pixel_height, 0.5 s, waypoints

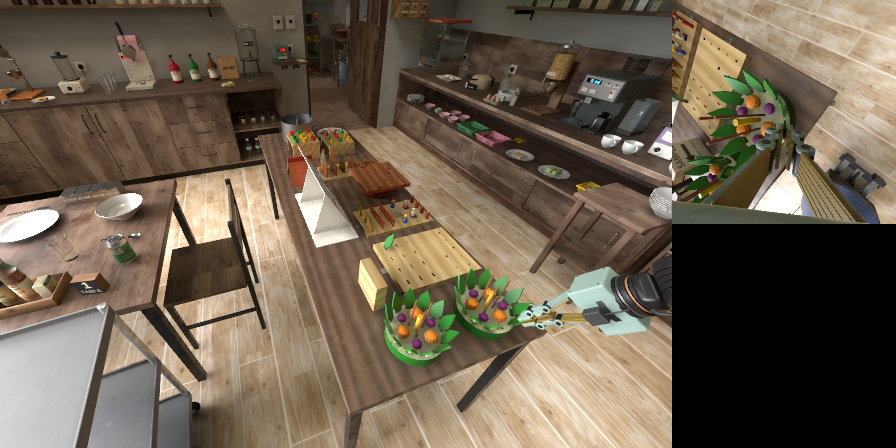R 552 710 427, -30 90 33, 62 44 -65, 4. Base. Camera 788, 0 64 77, 100 0 0

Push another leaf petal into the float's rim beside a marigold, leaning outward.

R527317076500500500515 B500500500
